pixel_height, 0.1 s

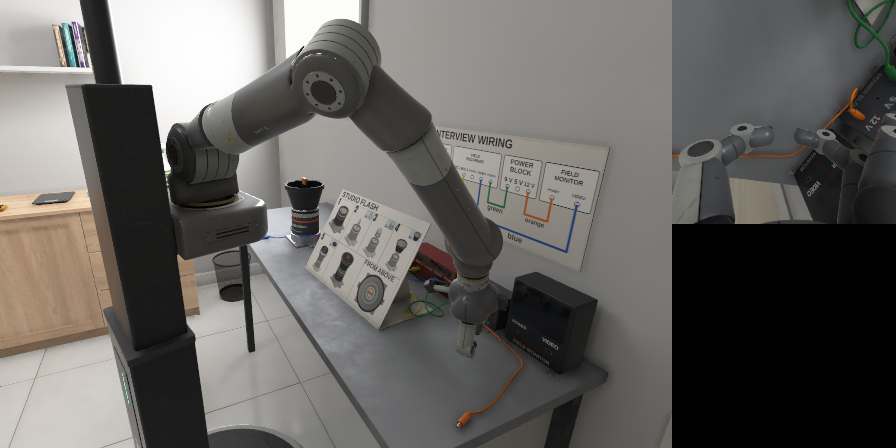R 313 523 720, 21 95 23, 51 -31 80, 24, tips 0 -24 158, 30 125 157, 0 23 160, -30 123 158. Base. Camera 579, 0 33 94, 100 -1 0

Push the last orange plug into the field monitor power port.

R472346056496531504499t500500499i500500500m500501500r500502498 B500500500
